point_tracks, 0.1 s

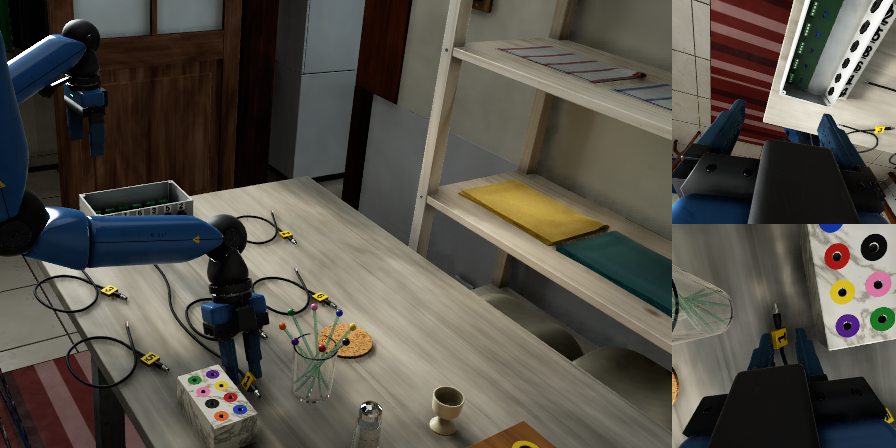R -150 242 1190, 13 99 10, -84 17 -52, 30. L -538 -177 1581, -10 89 45, 65 40 -65, 94. Camera 790, 10 -89 -45
0: (231.9, 299.9, 1.178)
1: (256.5, 367.8, 1.203)
2: (228.8, 376.2, 1.177)
10: (82.6, 87.1, 1.527)
11: (97.0, 150.0, 1.544)
12: (74.5, 132.6, 1.618)

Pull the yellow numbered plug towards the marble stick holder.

0: (230.1, 287.6, 1.176)
1: (254.8, 355.9, 1.201)
2: (227.1, 364.0, 1.175)
10: (82.6, 87.1, 1.528)
11: (97.0, 150.0, 1.544)
12: (74.5, 132.6, 1.618)
